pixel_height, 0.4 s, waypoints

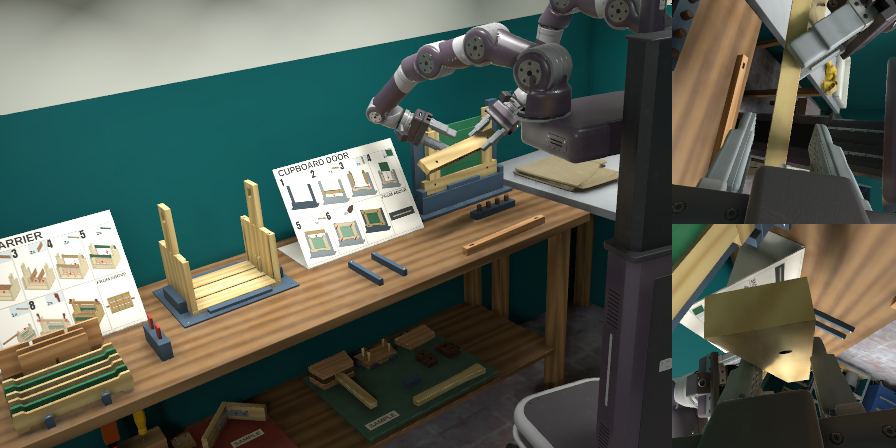R 376 568 1929, -78 61 -12, 55 58 -60, 45. L 280 553 1903, 87 46 -15, 34 -81 -47, 50. Base. Camera 832, -4 38 92, 100 9 0

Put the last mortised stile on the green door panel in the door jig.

R478139265500500500490 L456145264501500500500 B500500500
